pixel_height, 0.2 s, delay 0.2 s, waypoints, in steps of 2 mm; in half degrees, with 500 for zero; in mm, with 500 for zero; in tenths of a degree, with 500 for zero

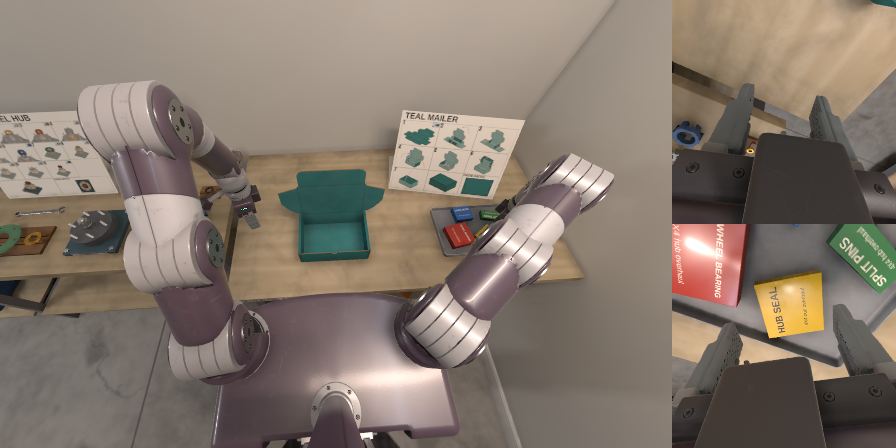R 550 746 416, 0 100 1, 77 -1 64, 90. L -258 644 401, 0 100 -1, 37 -1 -93, 56. Base. Camera 1676, 0 86 50, 100 0 0

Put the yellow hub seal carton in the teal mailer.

R498227465500500499500 L251215516 B500500500
